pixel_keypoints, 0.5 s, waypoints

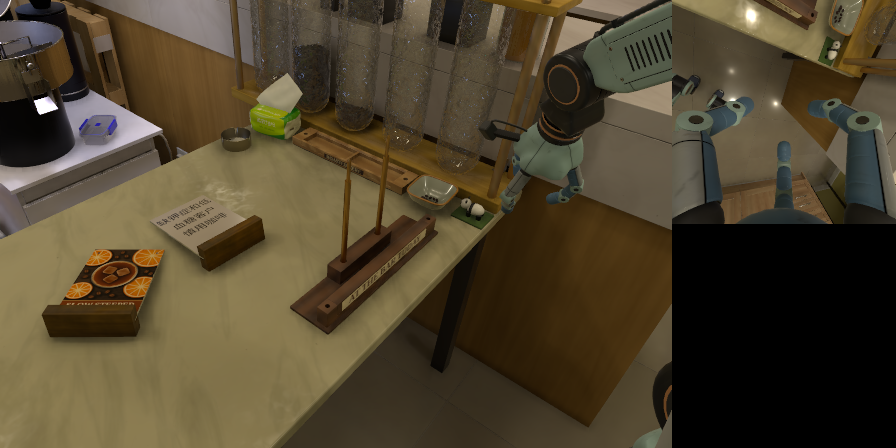R 313 -55 815, 5 50 86, 78 -56 28, 67, tips 0 -47 146, 34 19 145, -34 19 145. Base. Camera 749, 3 -78 -63

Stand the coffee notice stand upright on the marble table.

R695366450664478440671410470t500503500i505503501m495503501
